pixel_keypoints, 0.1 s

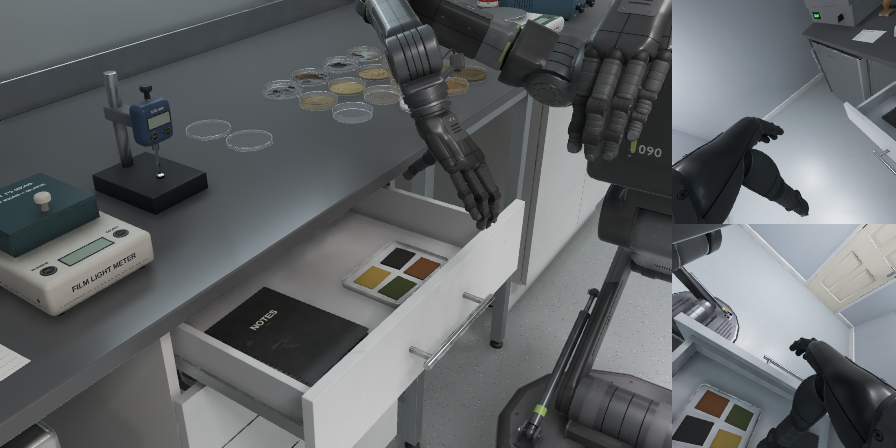R 168 -37 1063, -15 81 57, 75 47 -47, 96, tips 15 -28 114, 21 121 114, 4 122 115, -13 122 111, -28 117 92. L 267 -101 705, 3 87 50, 60 -41 69, 96, tips 15 12 123, 21 -106 124, 4 -106 125, -13 -107 122, -28 -104 102. Camera 687, -3 -87 -50

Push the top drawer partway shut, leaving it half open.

R627320483580409484645454480t500499500i500499501m500500500r500500500l500502498 L784166500781323500743377500
